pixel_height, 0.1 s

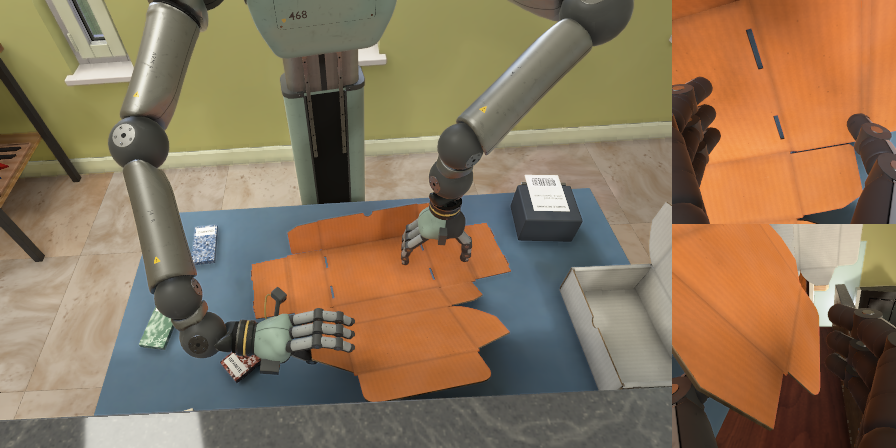R -33 736 341, 99 17 -3, 17 -99 -1, 70, tips 0 -45 145, 23 43 146, 0 43 146, -23 43 146. L 171 818 588, -1 100 1, 99 1 -14, 109, tips 0 63 146, 23 -64 147, 0 -64 147, -23 -63 147. Base. Camera 858, -4 77 64, 100 6 0

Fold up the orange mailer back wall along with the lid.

R340344121500500500499t500501500 L452246039501548499497t500499498i500502499m500503499r500503499 B500500500
